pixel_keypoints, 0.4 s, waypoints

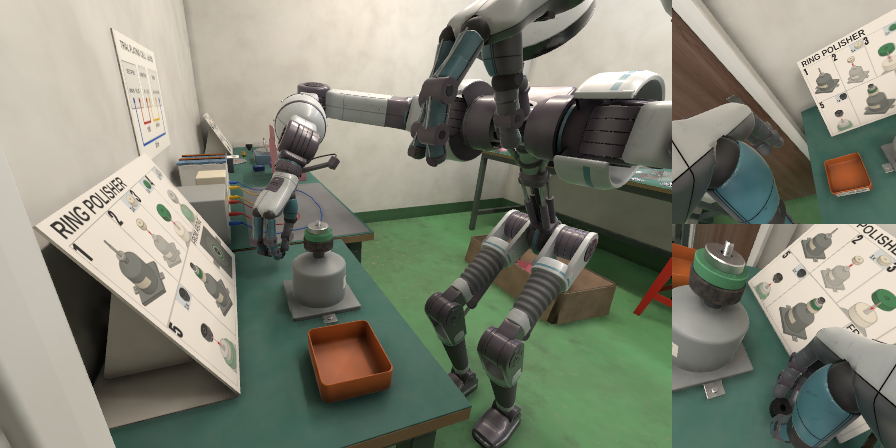R -132 54 727, 0 93 38, -54 32 -78, 20, tips 21 38 153, 34 78 154, 9 77 154. L 148 -92 341, -1 93 37, 85 -19 49, 119, tips 22 14 152, 30 -130 154, 6 -130 154. Camera 373, 1 -93 -37

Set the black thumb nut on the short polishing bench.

R440478515447547506439553521t503523493i498488496m500491496 L657176499
